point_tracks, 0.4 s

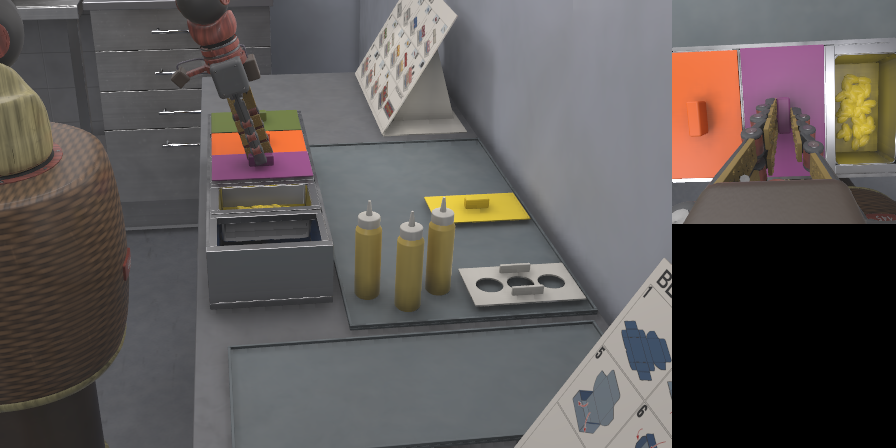R -135 -127 1536, 27 83 49, 13 47 -87, 15. Base. Camera 749, 1 -88 -47
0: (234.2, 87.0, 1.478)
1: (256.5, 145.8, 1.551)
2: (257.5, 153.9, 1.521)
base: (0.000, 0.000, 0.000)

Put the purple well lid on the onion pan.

0: (234.2, 89.6, 1.480)
1: (256.2, 145.9, 1.562)
2: (257.7, 158.5, 1.514)
